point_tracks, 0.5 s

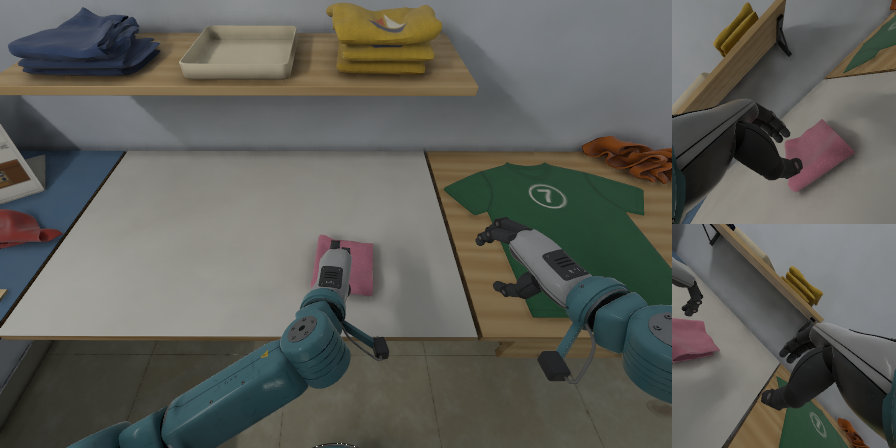R 250 61 491, -13 19 97, -23 -96 16, 59, tips 15 10 124, 21 84 125, 4 84 125. L 7 98 591, 4 23 97, -8 97 -23, 39, tips 15 -21 124, 21 -74 125, 4 -76 125. Base. Head 0 50. Camera 607, 0 -65 -76
0: (554.3, 254.7, 0.375)
1: (500.0, 286.4, 0.485)
2: (484.6, 237.5, 0.498)
3: (0.015, 0.010, 0.124)
4: (0.021, 0.084, 0.125)
5: (0.004, 0.084, 0.125)
10: (336.4, 268.3, 0.475)
11: (337.6, 289.8, 0.585)
12: (340.0, 258.7, 0.598)
13: (0.015, -0.021, 0.124)
14: (0.021, -0.074, 0.125)
15: (0.004, -0.076, 0.125)
base: (0.000, 0.000, 0.000)
head: (-0.001, 0.867)

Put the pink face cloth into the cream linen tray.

0: (554.3, 254.7, 0.375)
1: (500.0, 286.5, 0.485)
2: (484.5, 237.3, 0.498)
5: (0.004, 0.085, 0.125)
10: (339.4, 271.4, 0.510)
11: (339.1, 297.2, 0.614)
12: (341.3, 265.7, 0.633)
13: (0.015, -0.018, 0.124)
14: (0.021, -0.075, 0.125)
head: (-0.001, 0.864)
